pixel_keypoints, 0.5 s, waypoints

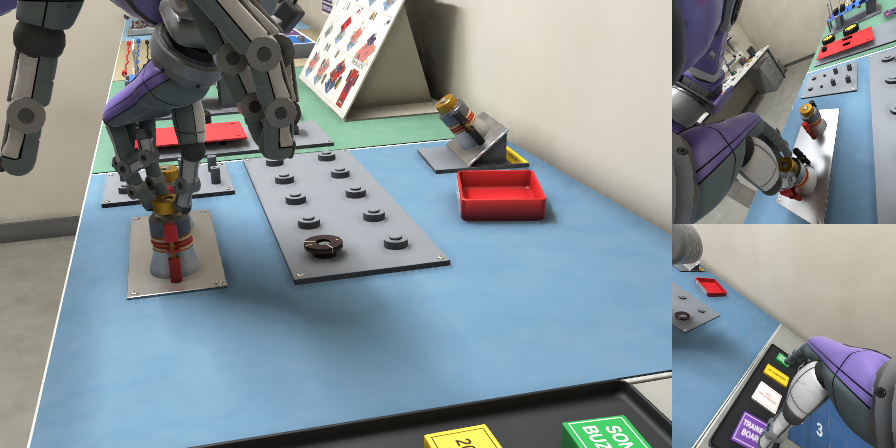R -91 -41 391, 4 94 34, 97 -11 20, 96, tips 15 -12 123, 21 106 124, 4 106 125, -13 107 122. L -156 -26 762, 4 94 35, 83 16 -54, 19, tips 15 -30 124, 24 -64 124, 6 -65 125, -10 -43 56. Base. Camera 302, -4 -94 -34

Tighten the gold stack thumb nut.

R276075500 L318264499358453516309458484t500502500i500496500m500497500r500501501 B500500500
